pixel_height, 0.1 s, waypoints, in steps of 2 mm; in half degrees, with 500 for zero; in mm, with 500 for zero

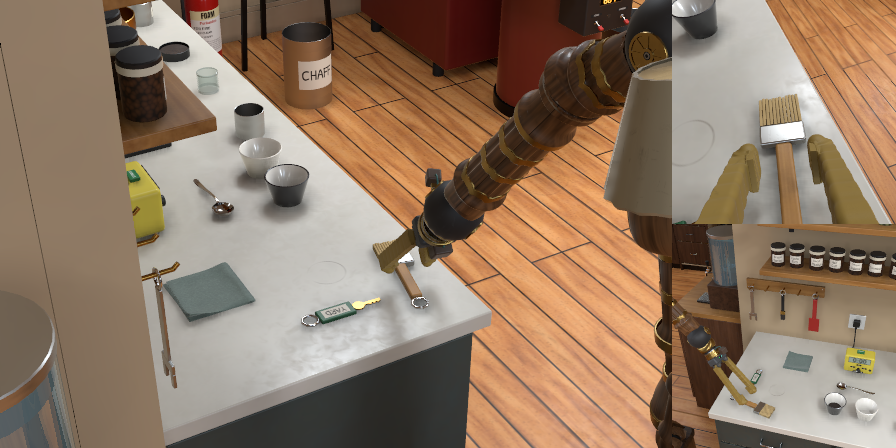R 111 1192 1678, -18 74 65, 96 0 27, 52. Camera 2160, -1 55 83, 100 2 0

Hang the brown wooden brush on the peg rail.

R405267471500500500500
